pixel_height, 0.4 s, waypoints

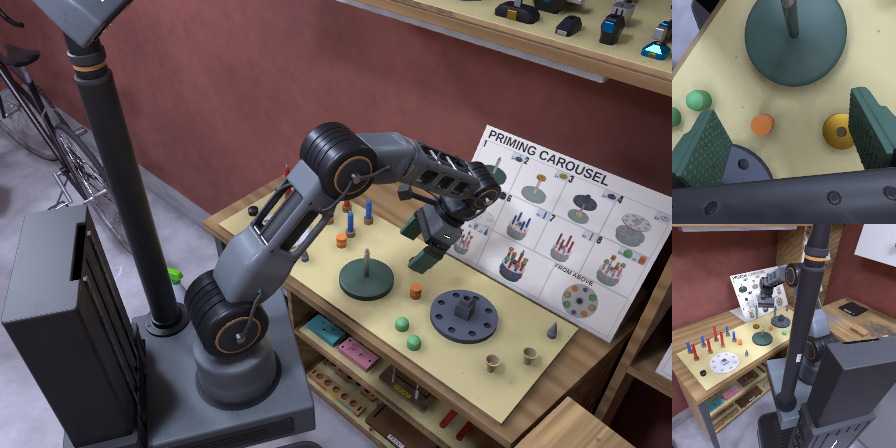R 148 809 890, -59 81 -4, -7 1 100, 94. Base. Camera 922, -1 64 77, 100 2 0

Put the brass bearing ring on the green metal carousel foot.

R420238090500502507500
